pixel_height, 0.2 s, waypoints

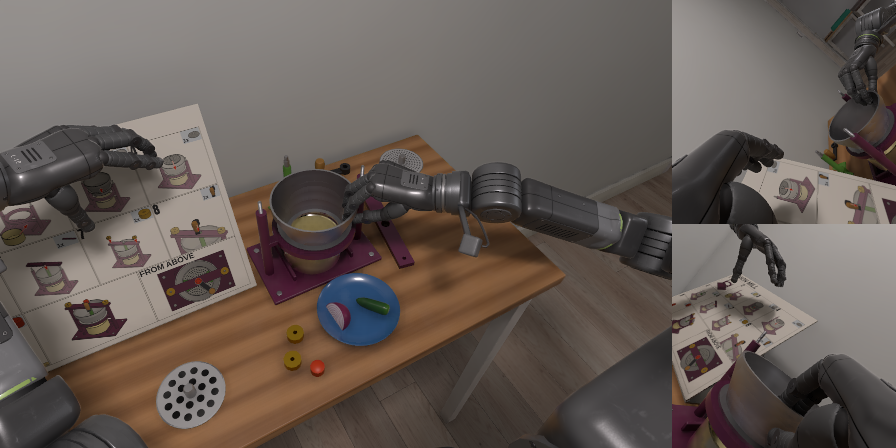R 40 536 500, -62 77 16, -75 -64 16, 0, tips 14 37 124, 23 53 125, 5 51 126, -10 43 56, -22 42 51. L -266 407 413, 18 87 46, -68 45 -58, 96, tips 15 12 123, 21 -106 124, 4 -106 125, -13 -107 122, -28 -104 102. Base. Camera 666, 2 75 67, 100 -2 0

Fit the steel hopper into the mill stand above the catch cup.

R352213130499501500500t500499500i500501500m500501500r500500500l500500500 L118190259500500500500 B500500500
